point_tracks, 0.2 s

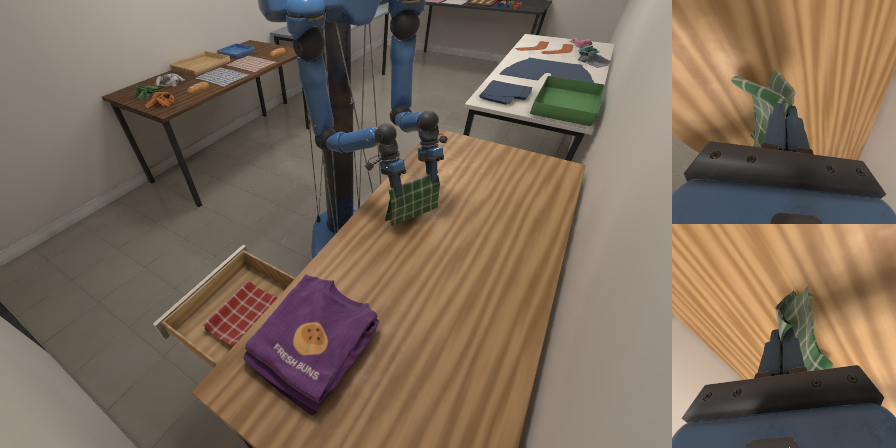R 235 -124 1313, 25 88 41, -43 -27 86, 7. L 386 -186 1371, 19 90 39, 45 27 -85, 6. Base. Camera 1798, -4 -73 -68
0: (390.4, 160.7, 1.264)
1: (398.2, 191.2, 1.301)
2: (394.2, 189.9, 1.324)
10: (429.0, 147.0, 1.325)
11: (433.7, 177.1, 1.360)
12: (429.1, 176.1, 1.383)
base: (0.000, 0.000, 0.000)

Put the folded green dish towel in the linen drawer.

0: (389.9, 160.5, 1.263)
1: (397.9, 191.1, 1.300)
2: (393.7, 189.7, 1.324)
10: (428.5, 146.7, 1.325)
11: (433.1, 176.8, 1.361)
12: (428.8, 175.9, 1.382)
base: (-0.010, -0.019, 0.018)
